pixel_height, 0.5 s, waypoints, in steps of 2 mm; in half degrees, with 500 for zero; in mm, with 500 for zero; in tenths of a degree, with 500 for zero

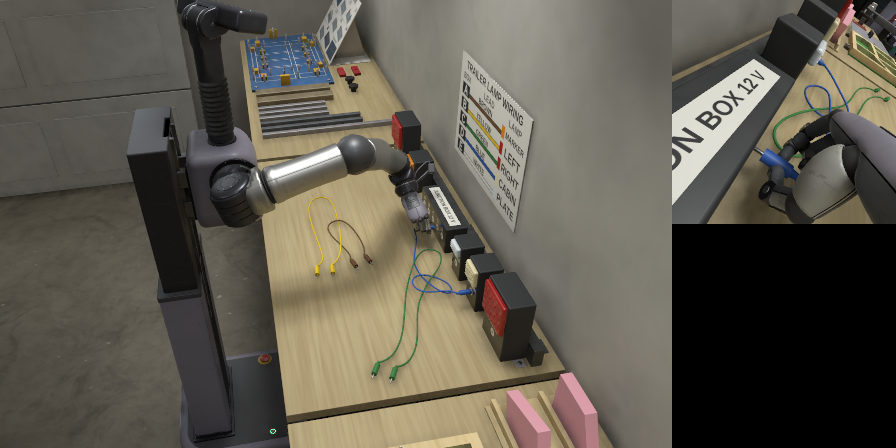R 215 992 1331, 33 94 4, 10 0 -99, 2, tips 15 28 90, 16 47 91, 5 38 53, -9 36 47. Base. Camera 1845, -2 59 81, 100 4 0

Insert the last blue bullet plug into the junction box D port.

R430229426500500500498t504522485i505480484m500500500r500500500 B500500500
